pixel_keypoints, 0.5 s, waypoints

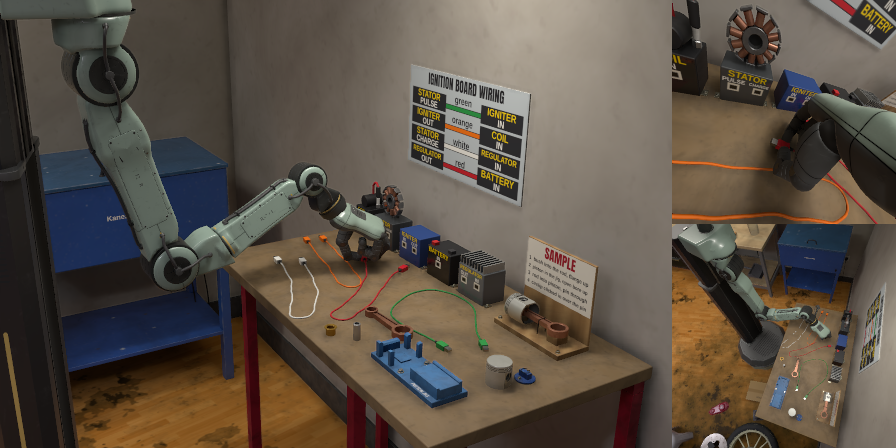R 66 88 1864, 2 86 51, 100 -3 1, 0, tips 22 42 128, 25 69 131, 8 53 77, -13 50 69. Base. Camera 734, 0 -94 -35

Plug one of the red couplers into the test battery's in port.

R526480481531544486539543483t503520488i504480487m500501498r500501498 B500500500
